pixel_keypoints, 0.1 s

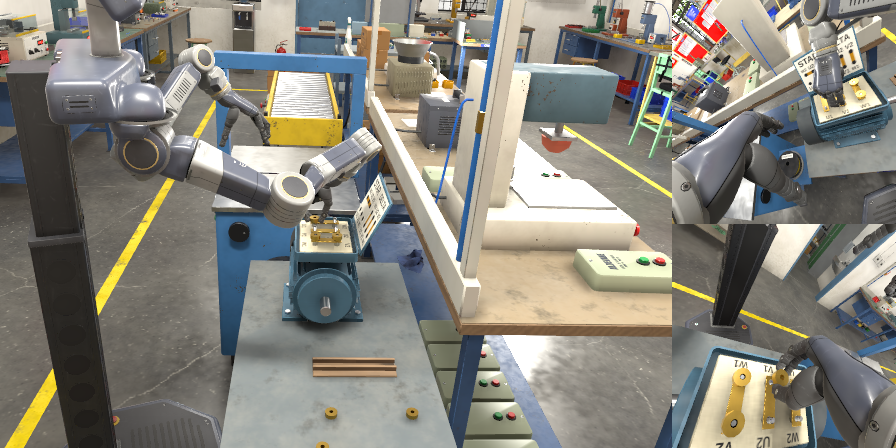R -54 -18 1497, -5 91 42, -95 -17 27, 19, tips 16 30 124, 24 65 125, 7 64 125, -10 43 56, -22 42 51. L -242 -219 1510, -5 91 42, -93 11 -36, 96, tips 15 12 123, 21 -106 124, 4 -106 125, -13 -107 122, -28 -104 102. Base. Camera 1631, 5 -91 -42

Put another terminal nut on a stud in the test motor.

R480425500482490502475489499t501513497i499493498m499493497r500500500l500500500 L408308500387377500429373500 B500500500
